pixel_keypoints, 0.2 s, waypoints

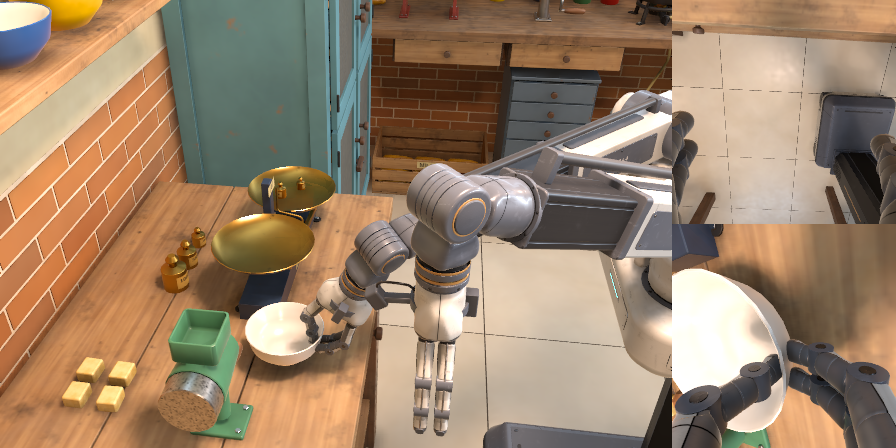R -31 202 1195, -41 68 61, 86 51 2, 0, tips 0 -7 144, 12 7 146, -12 8 146. L 118 182 829, 2 83 55, 15 -55 82, 126, tips 0 75 145, 12 -74 147, -12 -74 147. Camera 896, -1 -83 -55

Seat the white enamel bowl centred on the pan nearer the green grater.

R518572469482635469492644470t500526483i500480489m500480489 L602608500597660500593792500
